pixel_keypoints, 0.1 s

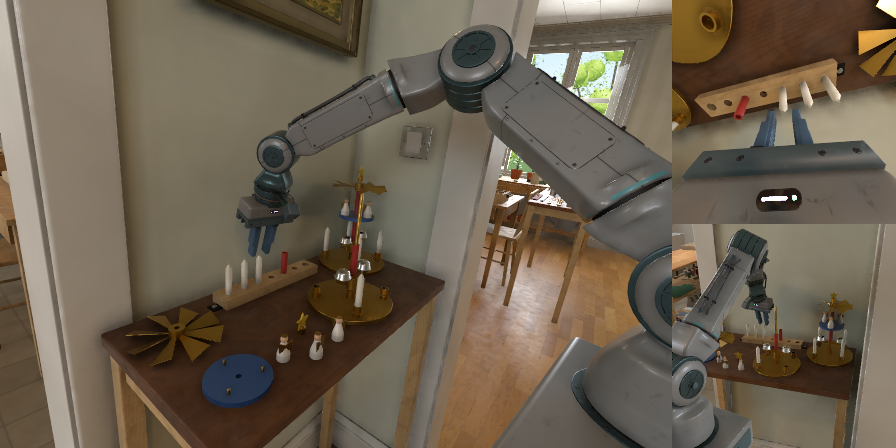R -167 53 729, -28 85 45, -74 12 -67, 23. Base. Camera 369, 9 -96 -27

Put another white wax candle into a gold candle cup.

R433478508
